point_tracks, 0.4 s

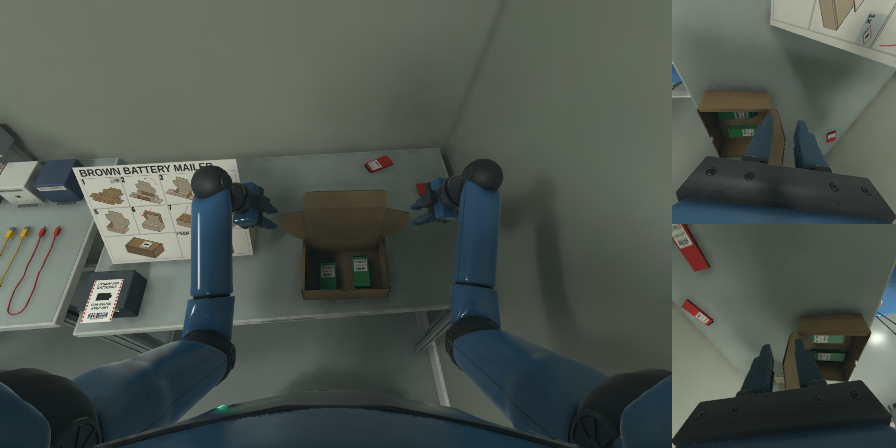R 214 -26 848, -35 30 89, 3 95 -31, 31. L -170 -15 841, 33 28 90, -3 -95 31, 31. Base. Head 0 57. Camera 896, 0 -54 -84
0: (447.3, 195.9, 0.742)
1: (416.0, 204.0, 0.856)
2: (418.2, 222.5, 0.840)
10: (241.9, 201.3, 0.733)
11: (269.7, 207.9, 0.849)
12: (269.0, 226.5, 0.833)
base: (0.000, 0.000, 0.000)
head: (0.002, 1.000)

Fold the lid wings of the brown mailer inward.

0: (424.5, 196.4, 0.738)
1: (400.4, 211.3, 0.850)
2: (401.0, 218.6, 0.843)
10: (266.1, 200.0, 0.731)
11: (286.7, 214.0, 0.844)
12: (286.7, 221.2, 0.838)
head: (0.003, 1.000)
